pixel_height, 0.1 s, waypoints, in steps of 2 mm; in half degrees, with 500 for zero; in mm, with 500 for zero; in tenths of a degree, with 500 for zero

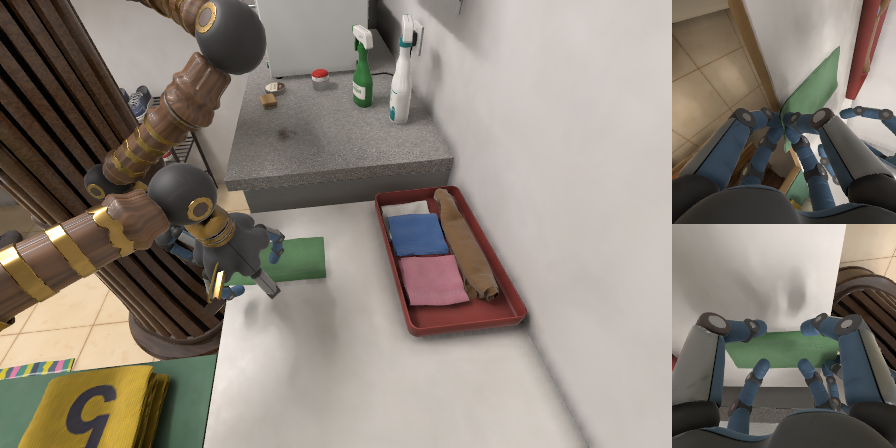R -195 540 363, 6 98 21, -70 -10 71, 72, tips 0 -46 178, 45 0 178, 0 45 177, -46 0 178. L -299 586 460, 74 64 -19, 62 -54 57, 2, tips 0 11 177, 13 -3 176, 2 -11 175, -11 2 176. Base. Camera 1419, -4 74 68, 100 5 0

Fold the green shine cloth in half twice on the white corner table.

R247281441508506497499t500502501i498500501m500498501r502500501 L225250416500500500498t500484490i475503484m499522485r522499485 B500500500
